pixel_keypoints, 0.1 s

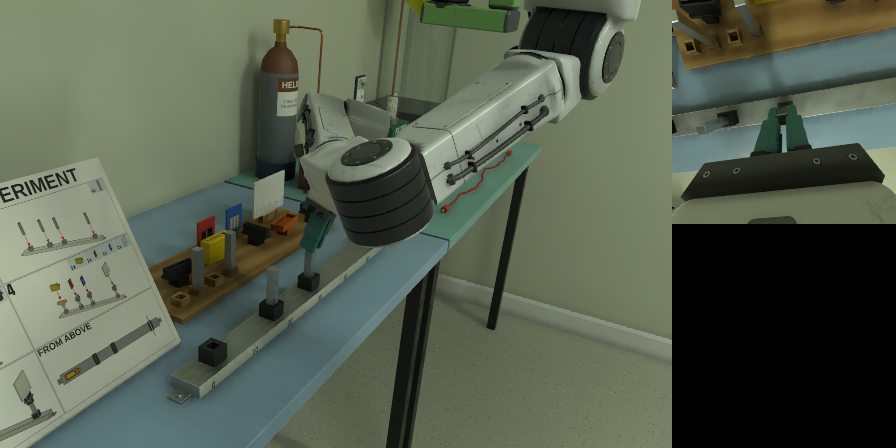R -41 29 1071, -37 79 49, 46 -30 84, 13. Base. Camera 541, 8 -92 -37

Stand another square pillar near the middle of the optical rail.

R501443502472532506478525498 B500500500
